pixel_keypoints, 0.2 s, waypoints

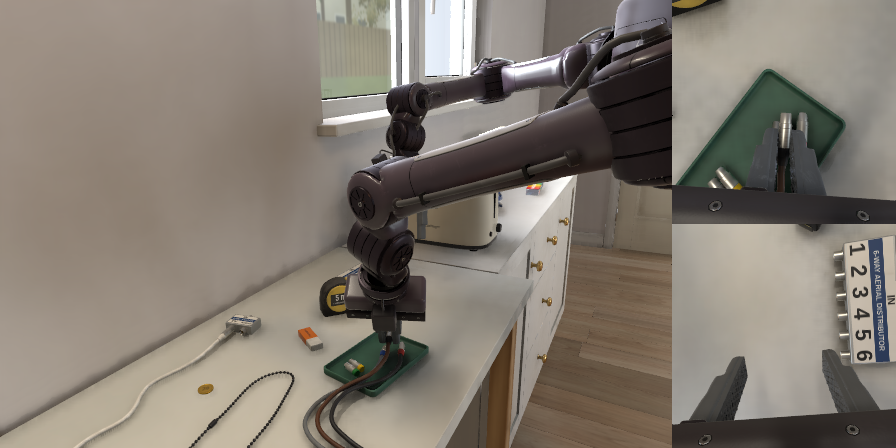R 148 20 992, 0 100 -5, -77 3 64, 63. L 83 172 729, 13 71 69, 98 1 -19, 10. Base. Camera 422, -5 -96 -29

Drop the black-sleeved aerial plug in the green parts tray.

R568429500586512500552513500 L547595502558665503545665500 B500500500
